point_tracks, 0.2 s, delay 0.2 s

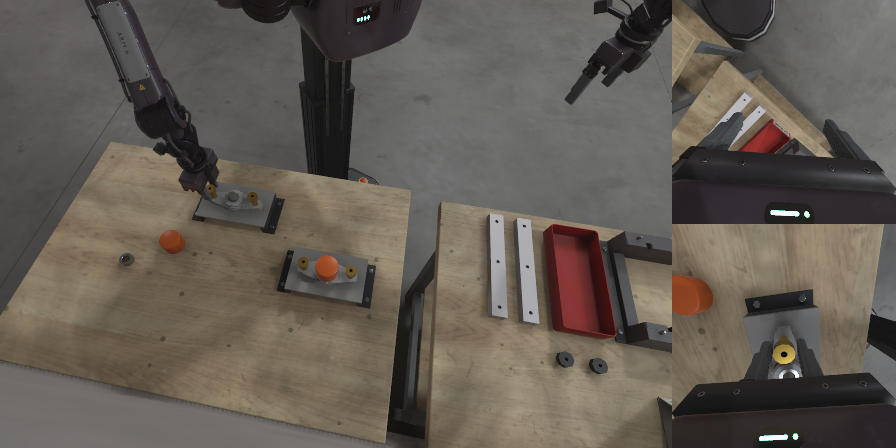R -347 -94 955, -2 45 89, 23 -87 44, 35. L 581 -308 786, -1 46 89, 87 -42 23, 110. Base. Camera 896, 1 -46 -89
0: (194.6, 162.9, 0.848)
1: (205.7, 197.4, 0.943)
2: (213.4, 181.1, 0.967)
10: (630.5, 38.4, 0.680)
11: (609.4, 78.4, 0.801)
12: (569.4, 97.3, 0.771)
base: (0.000, 0.000, 0.000)

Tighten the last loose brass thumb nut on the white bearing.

0: (194.5, 162.6, 0.847)
1: (214.4, 195.6, 0.945)
2: (205.1, 182.1, 0.964)
10: (630.7, 38.1, 0.679)
11: (609.6, 78.2, 0.801)
12: (569.5, 97.1, 0.771)
